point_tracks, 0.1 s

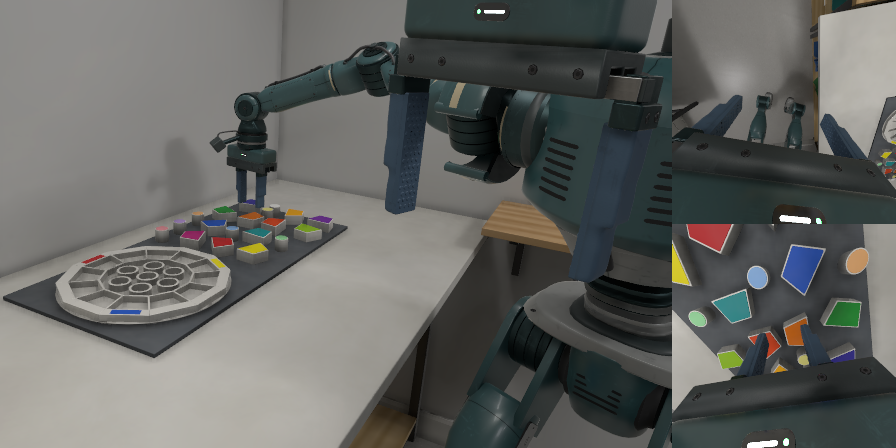R -194 -55 1209, -6 95 32, -80 -24 54, 46. L 83 -3 298, -7 94 32, -67 -28 68, 110. Base. Camera 1215, 7 -94 -32
0: (250.6, 146.5, 1.171)
1: (260.4, 201.8, 1.191)
2: (239.7, 195.7, 1.227)
10: (521.9, -14.4, 0.259)
11: (395.5, 190.2, 0.342)
12: (600.0, 256.1, 0.253)
base: (0.000, 0.000, 0.000)

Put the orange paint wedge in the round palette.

0: (249.0, 149.9, 1.195)
1: (258.7, 204.0, 1.216)
2: (238.2, 198.0, 1.251)
10: (522.3, -14.3, 0.258)
11: (395.7, 190.5, 0.342)
12: (600.6, 256.4, 0.253)
